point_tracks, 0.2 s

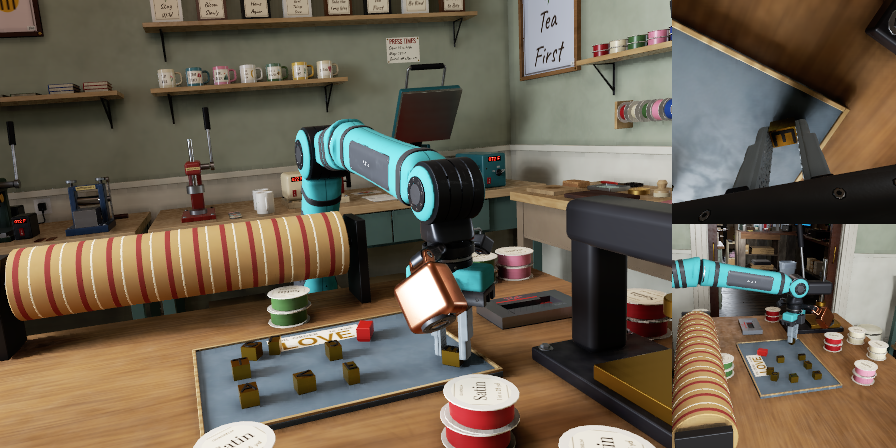R 165 174 754, 8 98 17, 83 3 -56, 25. Base. Camera 346, -8 -98 -17
0: (447.9, 264.2, 0.733)
1: (436.9, 344.1, 0.766)
2: (467.1, 349.1, 0.741)
base: (0.000, 0.000, 0.000)

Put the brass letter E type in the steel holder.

0: (447.6, 259.0, 0.731)
1: (444.7, 340.6, 0.758)
2: (458.3, 342.8, 0.747)
